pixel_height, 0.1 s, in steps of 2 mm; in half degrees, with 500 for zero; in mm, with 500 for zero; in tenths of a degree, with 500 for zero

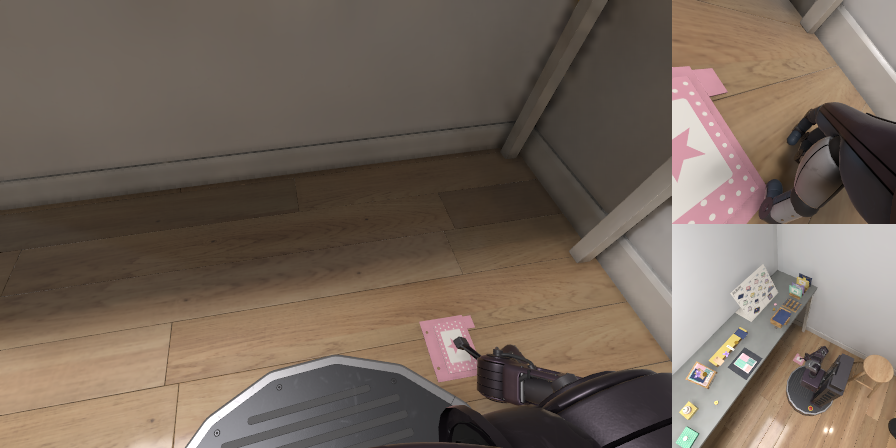R 346 776 178, 0 100 0, 87 0 50, 26, tips 12 12 91, 13 66 92, 5 36 62, -8 34 55, -18 33 50. Base. Camera 776, 0 81 59, 100 0 0

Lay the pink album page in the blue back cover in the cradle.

R493364002500499500501t499500500i500500500m500500500r500500500l500500500 B500500500
